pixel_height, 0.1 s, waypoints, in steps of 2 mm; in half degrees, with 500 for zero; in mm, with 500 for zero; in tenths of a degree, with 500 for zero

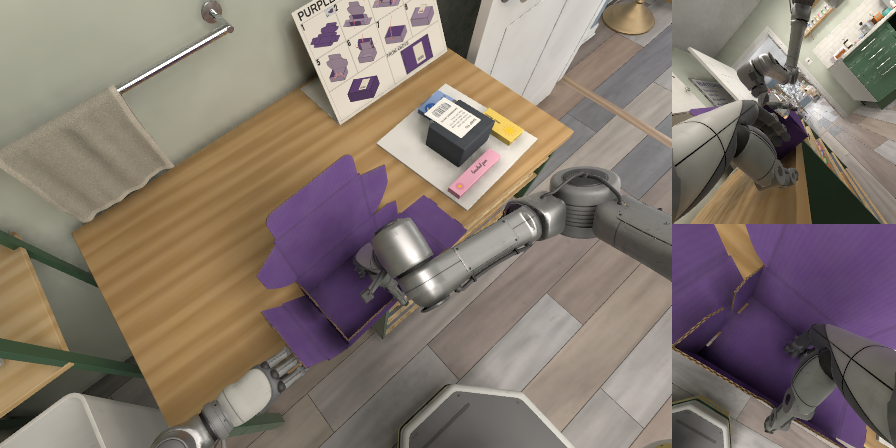R 27 785 236, 26 92 -29, -61 39 69, 104, tips 9 -8 133, 25 113 135, 7 113 135, -11 113 132. L -153 783 69, 42 79 45, -66 60 -45, 45, tips 14 -20 134, 25 -81 136, 6 -81 135, -11 -82 131. Base. Camera 1627, -8 89 44, 100 9 0

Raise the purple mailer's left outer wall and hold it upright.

R382289416495500496500t500502500i500500500m501507500 L287347438489498503514t499508500i500492500m501490500r500492500 B500500500
